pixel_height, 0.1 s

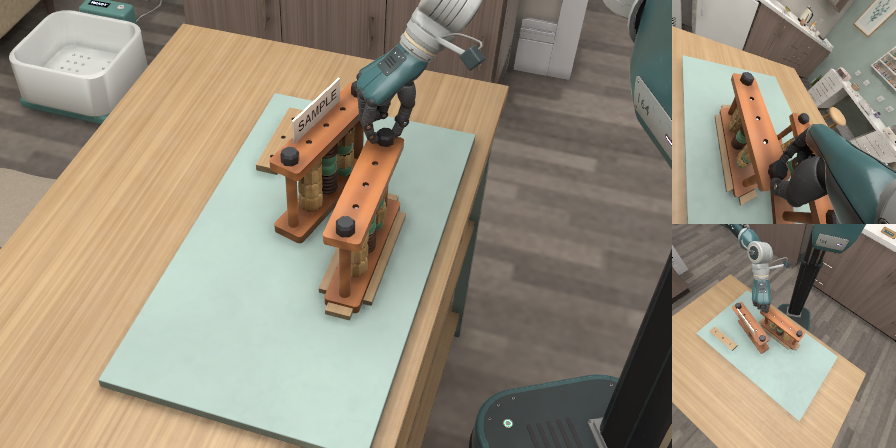R 74 871 1034, 0 100 0, -91 0 -41, 13, tips 15 27 125, 15 66 125, 6 45 70, -10 42 62, -21 40 56. Base. Camera 1064, 0 72 69, 100 0 0

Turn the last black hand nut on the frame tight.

R384131194500500500506t501496500i499504500m500500499r500500499l500500500 B500500500
